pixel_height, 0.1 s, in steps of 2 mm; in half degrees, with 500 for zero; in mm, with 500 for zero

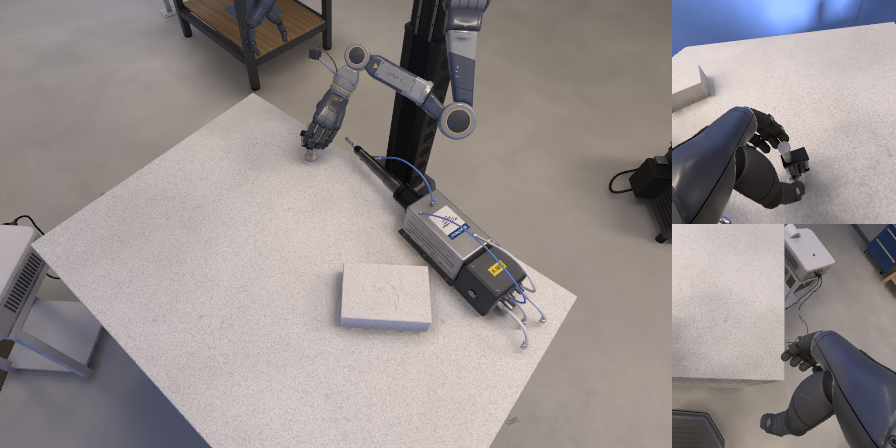R -186 738 1116, 23 97 0, -89 21 -40, 73, tips 15 3 124, 21 91 126, 4 91 125, -13 91 122, -28 91 108. L -66 849 871, -42 90 8, 23 2 97, 52, tips 15 -13 125, 21 -80 125, 4 -80 125, -13 -81 122, -28 -83 109. Camera 1849, 0 83 55, 100 0 0

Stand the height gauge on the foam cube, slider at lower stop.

R269043556500500500501t500500500i500500500r500500500l500502500 L313124516500500500499t500500500i500501501r500500500l500500500
